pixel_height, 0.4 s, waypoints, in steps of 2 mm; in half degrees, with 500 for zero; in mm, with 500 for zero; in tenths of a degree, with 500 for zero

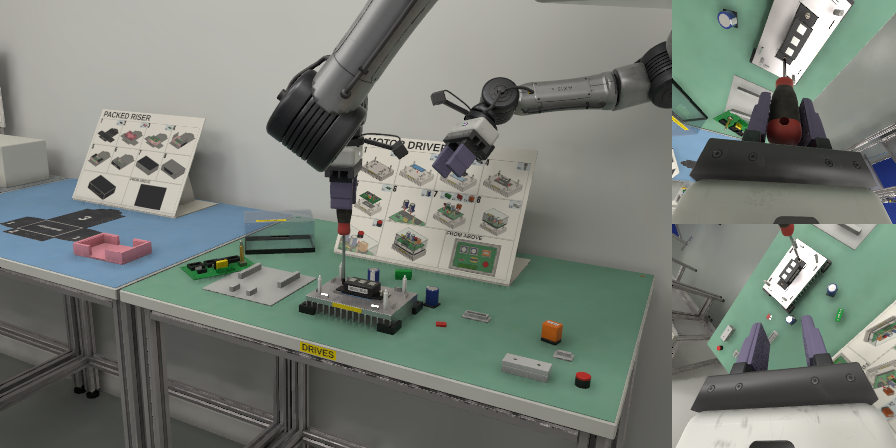R 222 243 1242, -59 69 -41, -36 23 91, 42. L 17 290 1161, 0 100 0, -19 0 -98, 33. Base. Camera 1349, 0 28 96, 100 -1 0

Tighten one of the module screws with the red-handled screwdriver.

R448166554 L343200529501607500487 B500500500
